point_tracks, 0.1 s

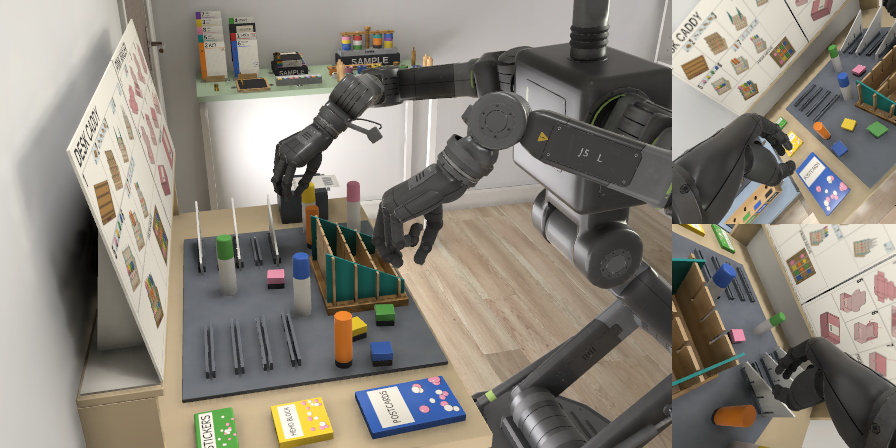R -87 -65 1341, -26 80 54, -74 19 -64, 14, tips 15 32 124, 24 61 125, 7 62 126, -10 40 66, -22 39 59. L 99 42 909, 2 90 44, 100 1 -6, 14, tips 15 -32 125, 23 -62 125, 6 -61 126, -10 -40 66, -21 -39 59. Base. Camera 676, -2 -90 -44
0: (305.6, 138.9, 1.276)
1: (298.2, 189.4, 1.352)
2: (284.7, 192.2, 1.330)
3: (0.015, 0.032, 0.124)
4: (0.024, 0.061, 0.125)
5: (0.007, 0.062, 0.126)
6: (-0.010, 0.040, 0.066)
7: (-0.022, 0.039, 0.059)
10: (410.4, 171.7, 0.857)
11: (420.0, 254.0, 0.908)
12: (394.9, 253.6, 0.910)
13: (0.015, -0.032, 0.125)
14: (0.023, -0.062, 0.125)
15: (0.006, -0.061, 0.126)
16: (-0.010, -0.040, 0.066)
17: (-0.021, -0.039, 0.059)
base: (0.000, 0.000, 0.000)

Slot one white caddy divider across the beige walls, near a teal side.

0: (292.0, 139.6, 1.281)
1: (288.9, 190.0, 1.358)
2: (273.7, 191.9, 1.340)
7: (-0.021, 0.039, 0.059)
10: (410.3, 171.8, 0.857)
11: (419.8, 254.1, 0.908)
12: (394.9, 253.7, 0.910)
17: (-0.021, -0.040, 0.059)
